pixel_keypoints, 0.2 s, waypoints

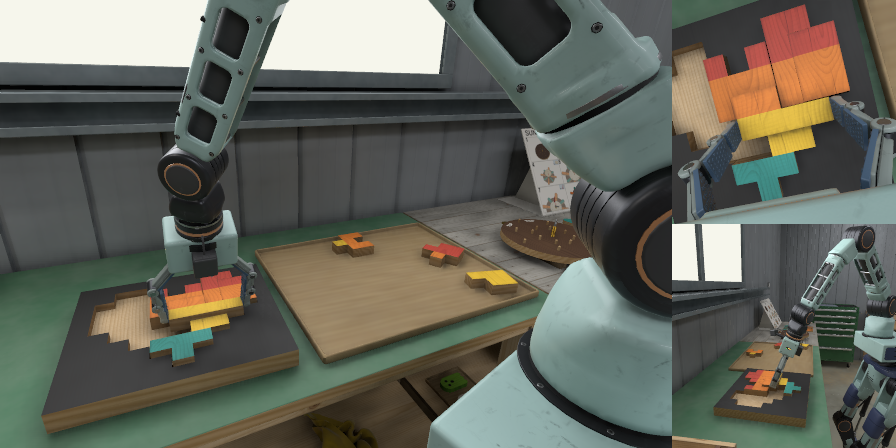R -220 139 657, -16 75 64, 92 -12 38, 118. Camera 438, 3 -93 -37

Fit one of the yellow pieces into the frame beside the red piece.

R367552505330636507409614501
